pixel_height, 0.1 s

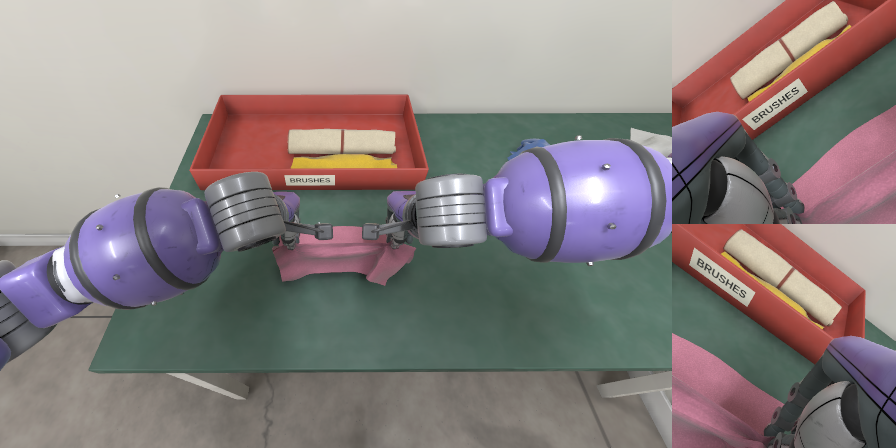R 105 444 287, 0 100 -5, -1 5 100, 0, tips 14 40 124, 22 50 125, 3 47 125, -12 47 121. L -80 444 285, 0 100 -5, 0 -5 -100, 0, tips 15 -40 124, 22 -50 126, 5 -49 126, -13 -47 122. Base. Head 0 54. Camera 548, 0 81 59, 100 0 0

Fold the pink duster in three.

R392233100494499500500t507537479i497477488m503488492r500500500 L291235099494499500500t506462478i496525487m500512493r500500500 B500500500 E499500
